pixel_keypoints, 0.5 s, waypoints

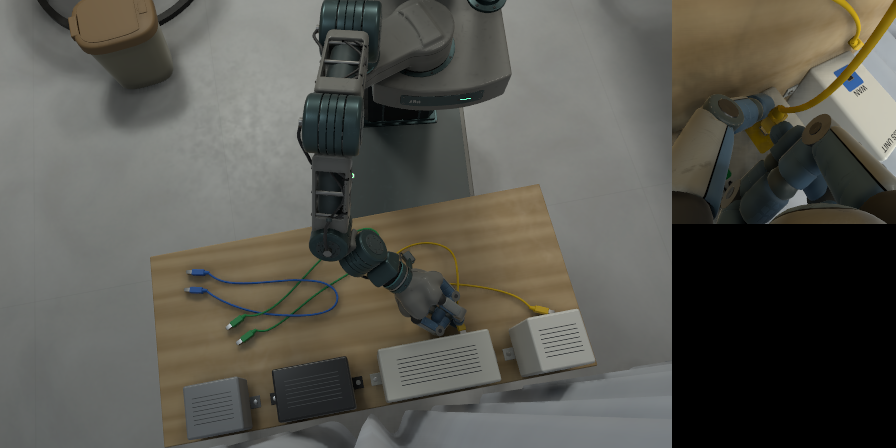R 251 196 1142, 77 54 33, 42 -6 -90, 3, tips 0 -25 163, -23 0 95, 0 -3 147, 15 0 124. Base. Camera 1211, -5 -32 -95

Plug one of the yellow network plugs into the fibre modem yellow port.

R581604498620647496626649500t500512496i500500503m500494496r502500497
